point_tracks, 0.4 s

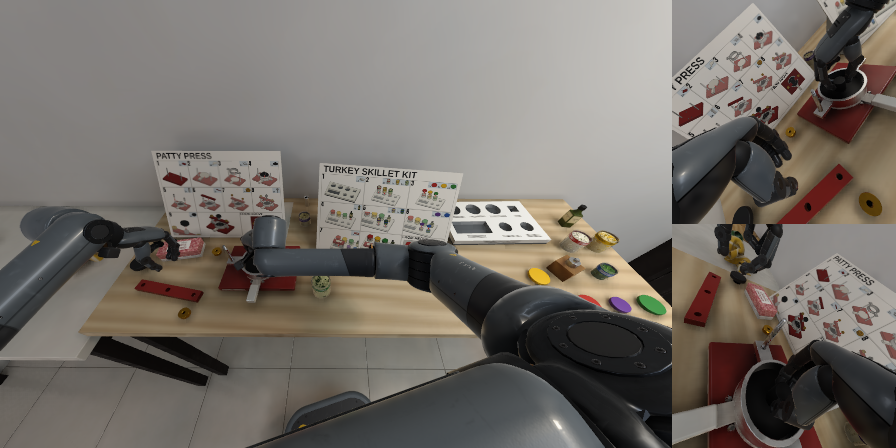R -238 103 693, -1 67 74, -71 -53 47, 18, tips 16 28 124, 25 64 125, 6 62 124, -14 43 56. L -463 100 606, -3 79 62, -32 58 -75, 24, tips 17 -27 123, 25 -67 124, 6 -67 124, -13 -40 66. Base. Camera 646, 0 -67 -74
0: (247.3, 231.3, 0.604)
1: (261.5, 259.9, 0.684)
2: (254.7, 252.5, 0.702)
3: (0.016, 0.028, 0.124)
4: (0.025, 0.064, 0.125)
5: (0.006, 0.062, 0.124)
6: (-0.014, 0.043, 0.056)
10: (141.2, 225.4, 0.532)
11: (156.3, 265.8, 0.590)
12: (170.8, 254.5, 0.622)
13: (0.017, -0.027, 0.123)
14: (0.025, -0.067, 0.124)
15: (0.006, -0.067, 0.124)
16: (-0.013, -0.040, 0.066)
base: (0.000, 0.000, 0.000)

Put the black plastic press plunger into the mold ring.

0: (247.4, 231.5, 0.604)
1: (261.5, 260.1, 0.684)
2: (254.8, 252.6, 0.702)
3: (0.017, 0.027, 0.124)
4: (0.025, 0.065, 0.125)
5: (0.006, 0.063, 0.124)
6: (-0.013, 0.043, 0.056)
10: (141.2, 225.4, 0.532)
11: (156.3, 265.8, 0.590)
12: (170.8, 254.4, 0.622)
13: (0.017, -0.026, 0.123)
15: (0.006, -0.066, 0.124)
